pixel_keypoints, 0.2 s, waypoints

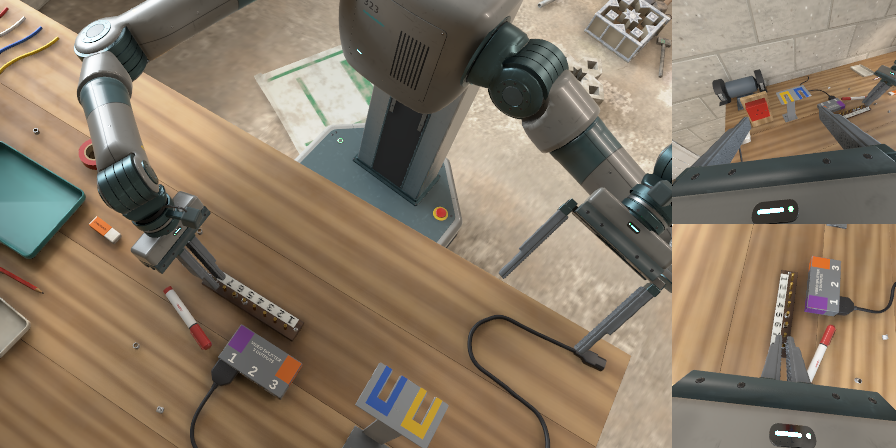R -219 97 1073, 34 60 72, -52 76 -39, 9. L 285 113 817, -69 71 14, -68 -70 21, 128. Base. Camera 1079, 8 -41 -91

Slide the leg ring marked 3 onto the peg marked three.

R340514481381567481374580484 L772530500667564500748682500 B500500500
